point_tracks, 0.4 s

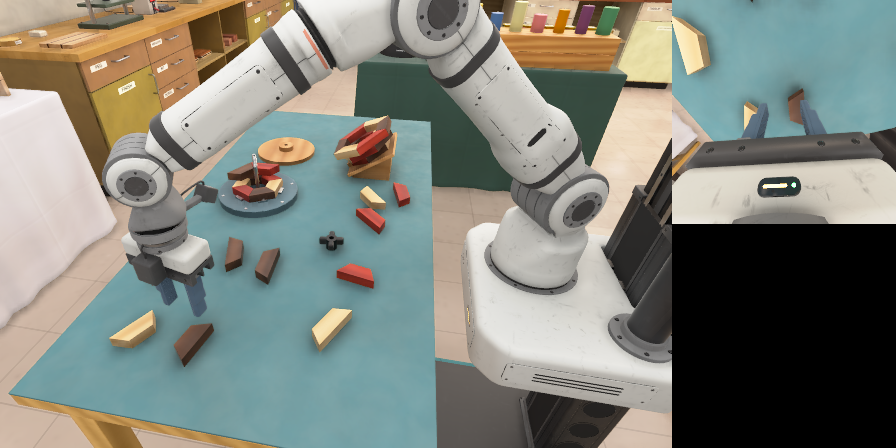R -229 116 600, 0 80 60, 92 24 -32, 46. Base. Camera 513, 0 -81 -59
0: (162.6, 237.9, 0.528)
1: (166.0, 293.5, 0.611)
2: (200.7, 306.7, 0.589)
base: (0.000, 0.000, 0.000)

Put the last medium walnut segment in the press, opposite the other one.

0: (162.2, 258.4, 0.509)
1: (165.1, 314.0, 0.590)
2: (201.6, 327.7, 0.569)
